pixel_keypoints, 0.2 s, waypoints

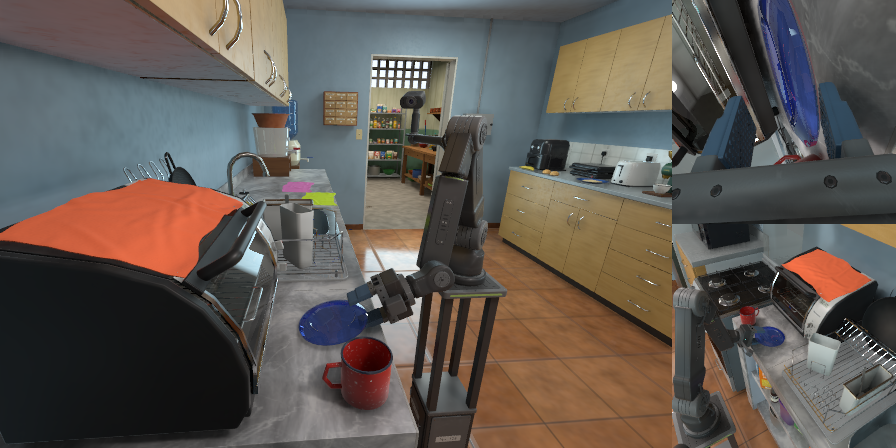R 49 185 672, -91 40 5, 39 86 32, 54. Camera 1353, 2 -95 -32

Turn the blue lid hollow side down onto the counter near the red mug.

R568585492511611502529646501
